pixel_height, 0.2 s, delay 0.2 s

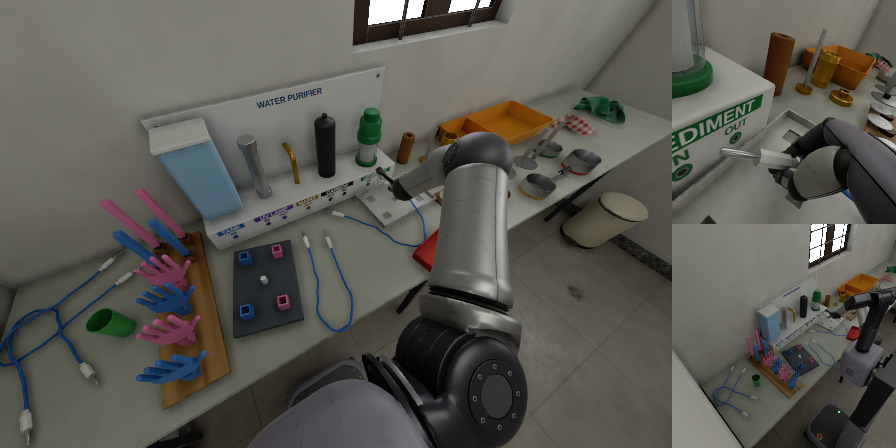R 199 586 606, -35 84 42, 76 -1 65, 0, tips 7 40 100, 15 39 101, 5 38 52, -8 37 47. Base. Head -29 53. Camera 624, 0 80 60, 100 0 0

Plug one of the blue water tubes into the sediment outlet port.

R388187038t507509497i502492496r500500500 E499500
